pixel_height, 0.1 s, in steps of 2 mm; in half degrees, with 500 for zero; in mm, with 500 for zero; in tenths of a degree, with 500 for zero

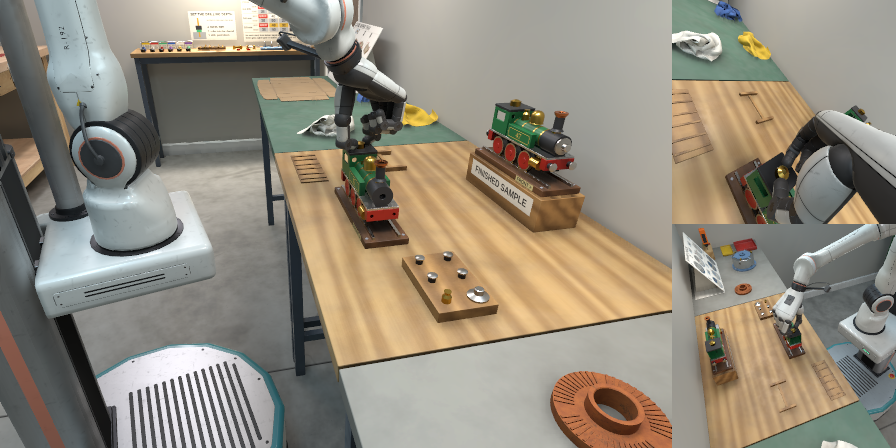R 57 289 844, -1 100 0, 73 0 68, 9, tips 25 43 155, 25 84 156, 9 62 105, -14 57 93, -30 56 84. Base. Camera 1260, 0 48 88, 100 -1 0

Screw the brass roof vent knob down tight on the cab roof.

R361149484499504499491t501516494i502488493m500500495r500500496l501500496 B500500500
